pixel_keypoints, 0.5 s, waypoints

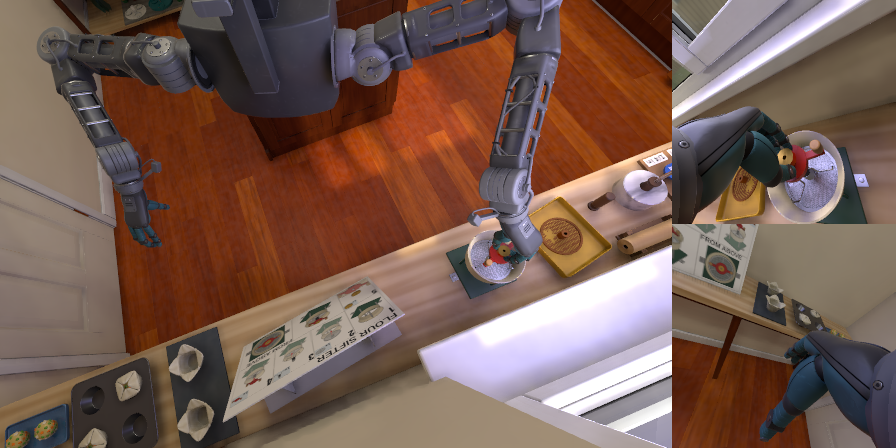R -520 3 912, 9 35 93, -4 94 -35, 96, tips 15 -12 123, 21 106 124, 4 106 125, -13 107 122. L 418 66 761, 9 35 93, -71 -64 30, 19, tips 16 -29 124, 24 -64 126, 5 -62 125, -11 -43 55. Base. Camera 943, -9 -35 -93

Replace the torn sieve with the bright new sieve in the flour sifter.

R297476500 L690516500664532498668545502t502471489i497518494m501513494r500500500 B500500500
